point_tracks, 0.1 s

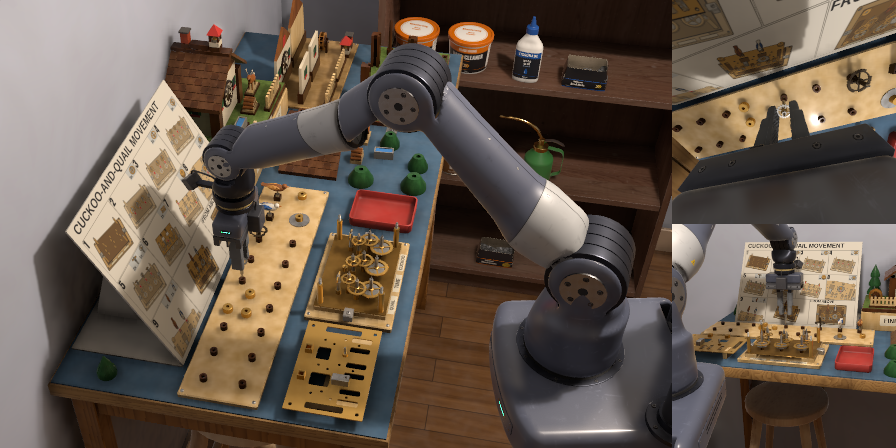R -165 58 1599, 0 76 65, 21 -64 74, 18. Camera 1160, 0 -76 -65
0: (234.1, 203.0, 1.521)
1: (236.1, 264.2, 1.585)
2: (242.3, 249.5, 1.614)

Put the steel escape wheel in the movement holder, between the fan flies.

0: (233.4, 185.5, 1.498)
1: (235.9, 247.2, 1.564)
2: (241.2, 234.8, 1.588)
